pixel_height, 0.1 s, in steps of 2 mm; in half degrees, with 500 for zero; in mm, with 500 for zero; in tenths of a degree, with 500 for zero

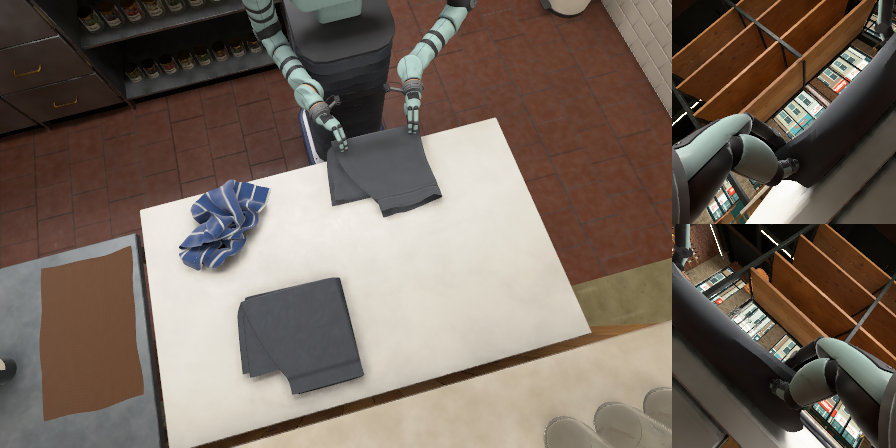R -18 1049 553, 37 60 -71, 28 -80 -53, 2, tips 16 36 102, 17 51 105, 4 50 104. L 191 1049 608, 3 60 -80, -3 80 60, 3, tips 14 -32 103, 17 -49 106, 4 -48 106. Base. Camera 1943, -4 96 28, 100 4 0

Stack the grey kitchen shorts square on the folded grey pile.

R343146457504500502498t501522488i500479490m501492496 L412128457505500500497t503471485i499523489m500511494 B500500500
